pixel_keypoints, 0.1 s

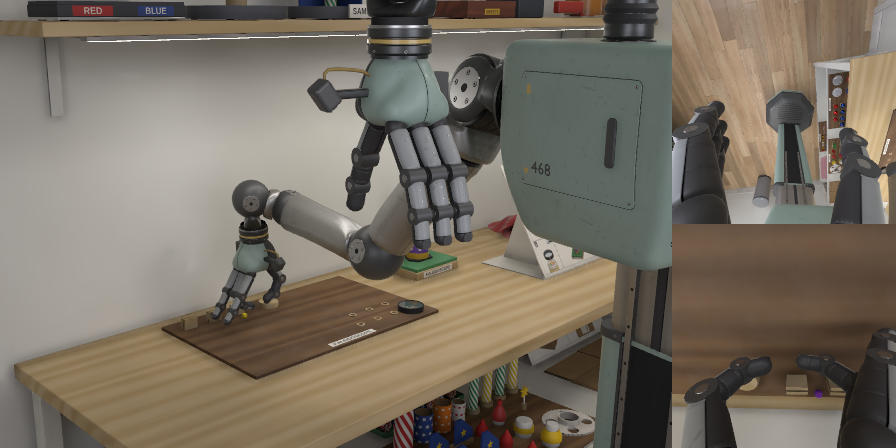R -161 171 1707, 4 95 32, -73 24 -64, 24, tips 0 -22 128, 23 99 132, 0 20 131, -23 95 136. L 58 -13 789, 0 97 25, -50 -22 84, 126, tips 0 76 145, 23 -74 147, 0 -74 147, -23 -74 147. Base. Camera 634, 0 -97 -25

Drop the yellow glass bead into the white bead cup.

R407542509419618506402629501t500499500i500504496m500500500r500504496 L561292500 B500500500
